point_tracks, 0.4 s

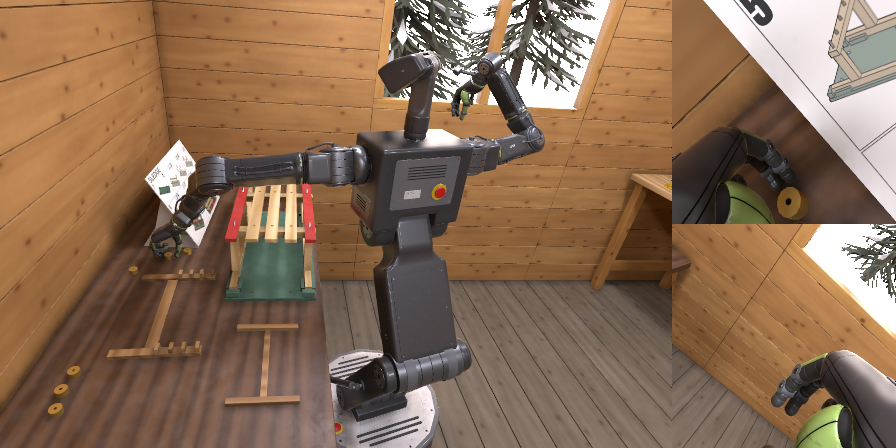R 466 -415 1549, -7 87 48, -19 -49 85, 34, tips 15 22 125, 24 71 126, 6 72 126, -10 40 66, -22 39 60. L -579 102 1411, -8 87 48, 100 7 4, 36, tips 15 -21 124, 24 -72 125, 7 -72 126, -10 -40 66, -22 -39 60. Base. Camera 831, 7 -87 -48
0: (465.1, 80.7, 1.491)
1: (461.2, 115.5, 1.526)
2: (454.8, 111.8, 1.572)
3: (0.015, 0.022, 0.125)
4: (0.024, 0.071, 0.126)
5: (0.006, 0.072, 0.126)
6: (-0.010, 0.040, 0.066)
7: (-0.022, 0.039, 0.060)
10: (162.9, 222.1, 1.353)
11: (175.5, 252.9, 1.412)
12: (159.2, 251.9, 1.410)
13: (0.015, -0.021, 0.124)
14: (0.024, -0.072, 0.125)
15: (0.007, -0.072, 0.126)
16: (-0.010, -0.040, 0.066)
17: (-0.022, -0.039, 0.060)
base: (0.000, 0.000, 0.000)

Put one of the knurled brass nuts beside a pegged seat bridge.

0: (465.2, 80.7, 1.491)
1: (461.2, 115.5, 1.526)
2: (454.8, 111.8, 1.572)
4: (0.024, 0.072, 0.126)
5: (0.006, 0.071, 0.126)
7: (-0.021, 0.039, 0.059)
10: (163.2, 222.3, 1.354)
11: (174.4, 253.0, 1.413)
12: (160.6, 252.1, 1.411)
13: (0.015, -0.025, 0.124)
14: (0.024, -0.067, 0.125)
15: (0.007, -0.066, 0.126)
17: (-0.021, -0.039, 0.060)
